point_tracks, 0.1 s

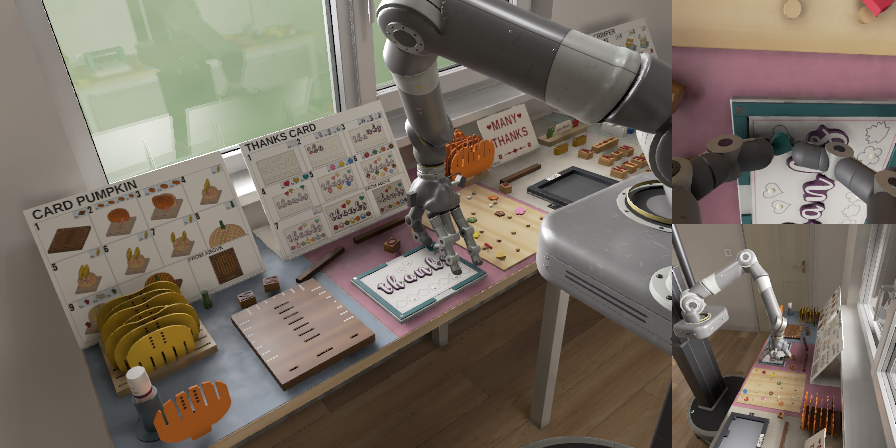R 224 55 1193, 10 91 40, 53 29 -80, 14, tips 0 -21 158, 30 106 170, 0 17 160, -30 106 171. Base. Camera 701, -10 -86 -51
0: (430.9, 198.2, 1.146)
1: (427.3, 244.4, 1.207)
2: (437.3, 249.3, 1.180)
3: (0.000, -0.021, 0.158)
4: (0.030, 0.106, 0.170)
5: (0.000, 0.017, 0.160)
6: (-0.030, 0.106, 0.171)
base: (0.000, 0.000, 0.000)

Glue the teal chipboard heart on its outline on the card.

0: (428.2, 201.4, 1.145)
1: (429.5, 247.4, 1.203)
2: (435.4, 250.2, 1.187)
3: (0.000, -0.019, 0.157)
4: (0.030, 0.110, 0.168)
5: (0.000, 0.013, 0.159)
6: (-0.030, 0.110, 0.168)
